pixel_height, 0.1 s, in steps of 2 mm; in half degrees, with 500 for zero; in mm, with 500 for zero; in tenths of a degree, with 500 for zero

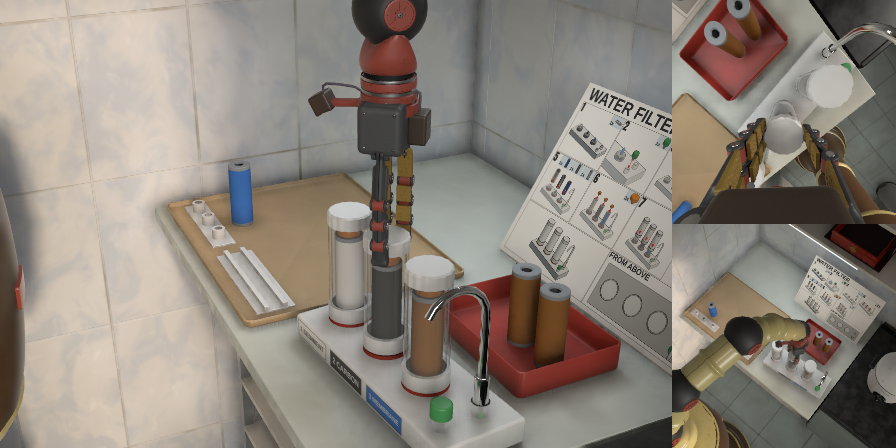R 55 479 984, 0 100 0, -28 0 -96, 54. Base. Camera 1471, -1 42 91, 100 1 0

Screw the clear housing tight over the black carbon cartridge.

R386238496500523500491 B500500500
